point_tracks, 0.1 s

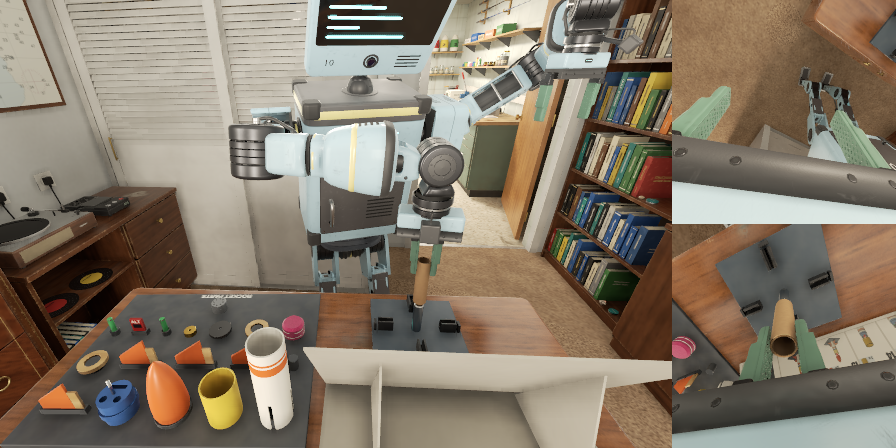R 170 84 594, 2 89 45, 97 9 -21, 25. L 513 -249 695, 2 89 45, -97 12 -20, 110. Base. Camera 521, -2 -89 -45
0: (429.8, 209.7, 0.540)
1: (410.6, 264.9, 0.599)
2: (434.5, 267.5, 0.589)
10: (579.0, 52.7, 0.641)
11: (537.0, 114.7, 0.682)
12: (584.5, 111.7, 0.707)
base: (0.000, 0.000, 0.000)

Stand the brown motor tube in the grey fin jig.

0: (429.9, 212.5, 0.544)
1: (412.9, 267.6, 0.601)
2: (432.6, 269.9, 0.593)
10: (579.1, 52.6, 0.641)
11: (537.1, 114.7, 0.682)
12: (584.6, 111.7, 0.707)
